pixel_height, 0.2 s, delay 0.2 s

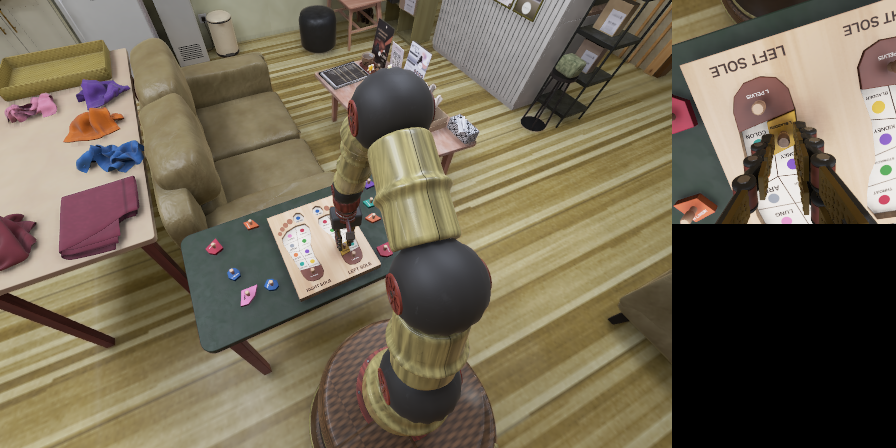R 30 898 535, 0 100 0, -98 0 -19, 21. Base. Camera 967, 0 83 56, 100 0 0

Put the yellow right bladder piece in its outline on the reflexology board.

R351231088500492500507 B500500500
